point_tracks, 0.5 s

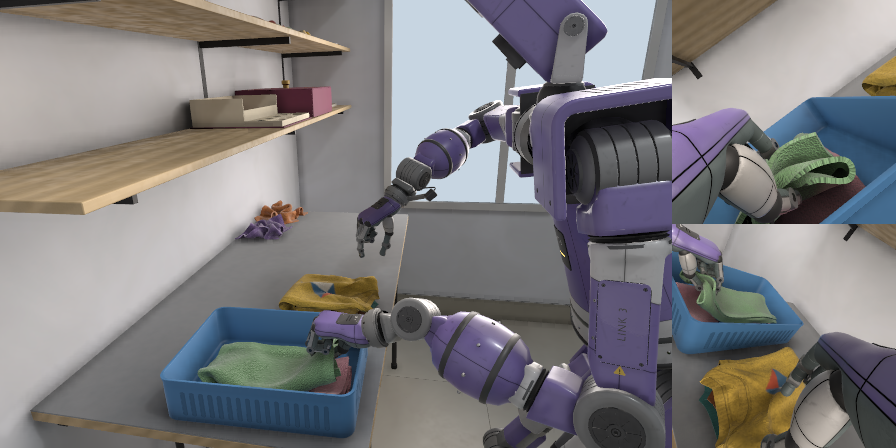R 91 69 1082, -9 96 26, -90 4 -44, 28, tips 15 17 124, 15 76 125, 6 43 74, -10 40 67. L -35 249 817, -43 79 44, 84 53 -13, 0, tips 17 -36 124, 21 -54 125, 6 -45 63, -10 -43 56. Base. Camera 569, -3 -95 -32
0: (377.0, 204.0, 1.050)
1: (379.7, 250.1, 1.092)
2: (363.2, 251.3, 1.071)
3: (0.015, 0.017, 0.124)
4: (0.015, 0.076, 0.125)
5: (0.006, 0.043, 0.074)
6: (-0.010, 0.040, 0.067)
10: (344.3, 310.2, 0.765)
11: (321.0, 357.9, 0.816)
12: (312.1, 351.9, 0.819)
13: (0.017, -0.036, 0.124)
14: (0.021, -0.054, 0.125)
15: (0.006, -0.045, 0.063)
16: (-0.010, -0.043, 0.056)
base: (0.000, 0.000, 0.000)

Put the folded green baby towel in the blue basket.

0: (377.0, 204.0, 1.050)
1: (379.8, 250.1, 1.092)
2: (363.2, 251.3, 1.071)
6: (-0.010, 0.040, 0.066)
10: (351.0, 312.2, 0.764)
11: (325.7, 359.2, 0.815)
12: (317.0, 352.9, 0.818)
13: (0.017, -0.055, 0.117)
14: (0.020, -0.038, 0.117)
15: (0.006, -0.046, 0.063)
16: (-0.010, -0.042, 0.056)
